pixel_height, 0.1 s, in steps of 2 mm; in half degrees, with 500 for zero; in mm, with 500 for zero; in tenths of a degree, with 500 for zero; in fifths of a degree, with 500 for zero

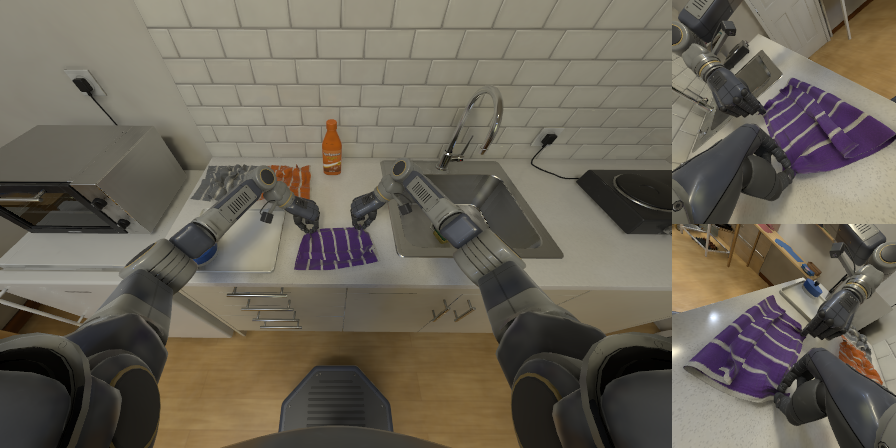R 87 610 469, 0 100 0, -99 0 -15, 0, tips 16 40 122, 17 54 123, 7 45 63, -10 43 56, -22 42 51. L -91 610 454, 0 100 0, -100 0 0, 0, tips 16 -40 122, 17 -55 124, 7 -45 63, -10 -43 56, -22 -41 51. Base. Head 0 52. Camera 1540, 0 79 62, 100 0 0

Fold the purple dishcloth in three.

R361224471t502522490i504480490m500500500r500500500l500500500 L308227472t502478490i503522489m500500500r500500500l500500500 B500500500
